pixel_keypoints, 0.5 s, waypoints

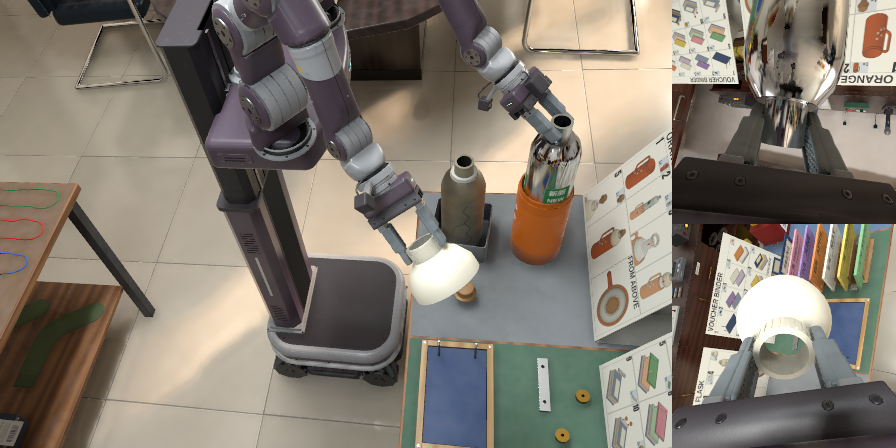R 147 39 1067, 57 81 15, -80 50 34, 55. L 444 -192 1254, 72 69 10, 60 -68 42, 42. Base. Camera 1344, -13 -60 -79

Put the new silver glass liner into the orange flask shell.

R546447500600519502570546498 L674343557719390555708415559 B500500500
